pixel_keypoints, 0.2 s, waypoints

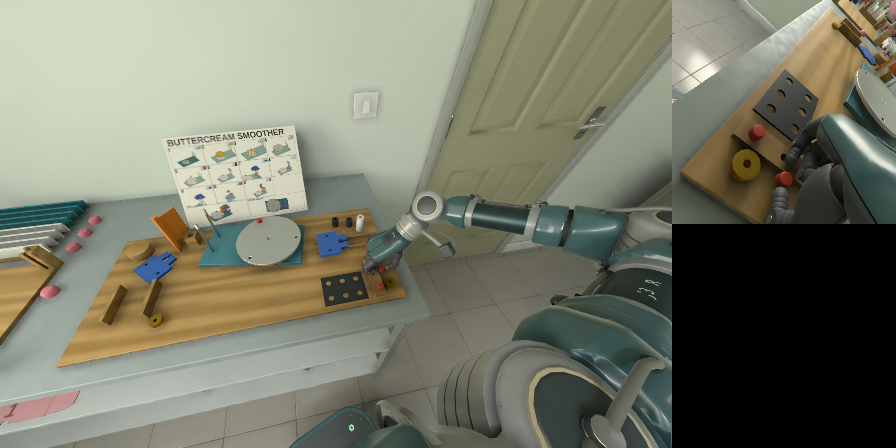R 122 129 620, 0 70 72, -96 19 -19, 13, tips 17 27 107, 17 67 107, 6 43 74, -10 40 66, -22 39 60. Base. Head -29 46. Camera 550, 0 -69 -72

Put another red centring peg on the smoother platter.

R550528500547567499538570502t501504500i501494500m500500500r500500500l500500500 B500501500 E501500
